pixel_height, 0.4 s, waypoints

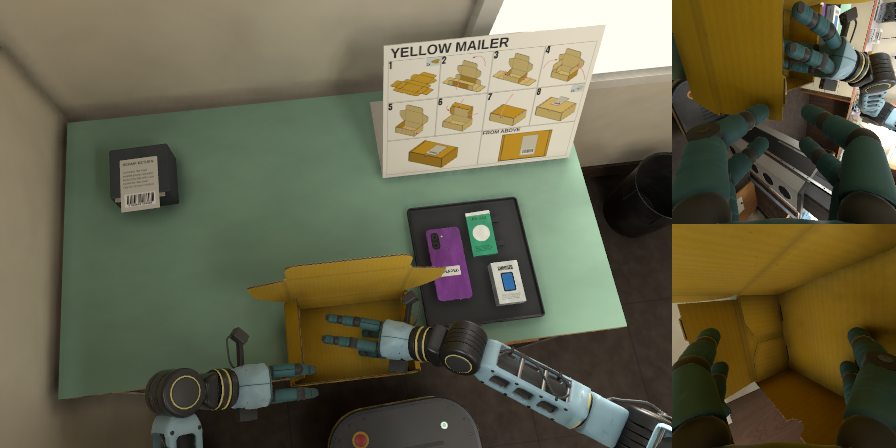R 41 1034 127, -83 54 15, 53 84 -9, 112, tips 19 -66 131, 19 66 131, -19 66 131, -19 -66 131. L -45 950 40, 77 63 9, 62 -78 7, 28, tips 19 23 131, 19 -21 131, -19 -23 131, -19 23 131. Base. Camera 1104, 1 95 32, 100 -1 0

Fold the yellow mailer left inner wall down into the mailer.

R346338056499497494500t500501499i500523487m500526485r500500500 L318380124500500498499t500500500i500500499m500500500r500500500 B500500500
